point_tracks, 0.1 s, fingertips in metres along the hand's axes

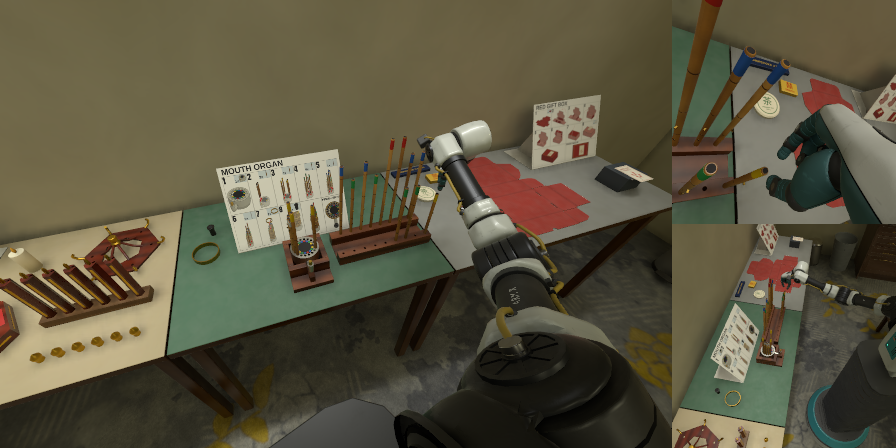R 320 -126 838, 0 72 70, 25 -67 70, 10, tips 15 29 124, 16 64 125, 6 43 74, -10 40 66, -22 39 60. Base. Head -32 44. Camera 762, 0 -72 -70
0: (451.1, 146.1, 0.754)
1: (439.6, 184.7, 0.827)
2: (439.4, 179.2, 0.848)
3 thumb: (0.015, 0.029, 0.124)
4 index: (0.016, 0.064, 0.125)
5 middle: (0.006, 0.043, 0.074)
6 ring: (-0.010, 0.040, 0.066)
7 little: (-0.022, 0.039, 0.060)
base: (0.000, 0.000, 0.000)
head: (-0.558, 0.770)

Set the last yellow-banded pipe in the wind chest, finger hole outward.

0: (449.9, 151.5, 0.767)
1: (438.7, 189.0, 0.840)
2: (438.6, 183.4, 0.861)
5 middle: (0.006, 0.044, 0.074)
7 little: (-0.021, 0.039, 0.060)
